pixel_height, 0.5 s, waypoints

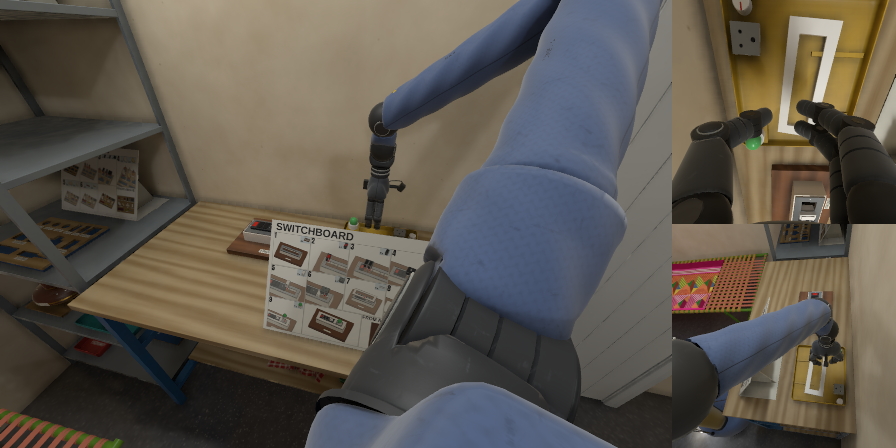R 137 533 751, -1 100 0, -27 -1 -96, 30, tips 0 -27 176, 15 25 178, -15 25 178. Head -58 36. Camera 648, 0 59 81, 100 0 0

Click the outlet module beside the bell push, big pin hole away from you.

R399221098501501499501t500500500i500500500m500500500 E501500
